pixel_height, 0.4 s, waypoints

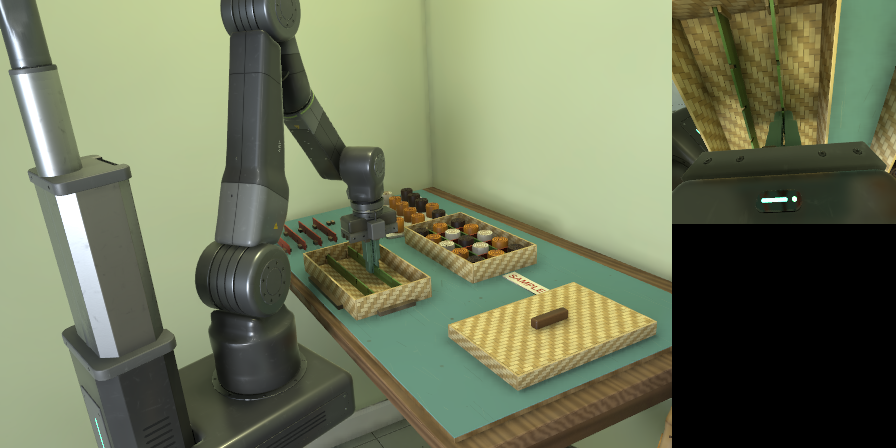R 27 514 1131, 0 100 0, 92 0 40, 2. Base. Camera 554, -3 34 94, 100 10 0

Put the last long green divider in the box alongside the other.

R372269029500500500512 B500500500
